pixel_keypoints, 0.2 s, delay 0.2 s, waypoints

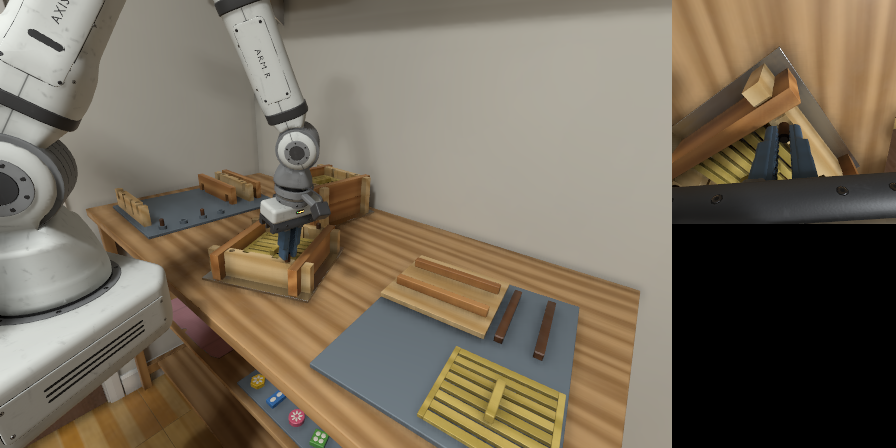R -97 55 682, -15 84 52, -74 25 -62, 11. Base. Camera 413, 2 -92 -39

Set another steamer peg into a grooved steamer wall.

R456468505455542500447547510 B499500500
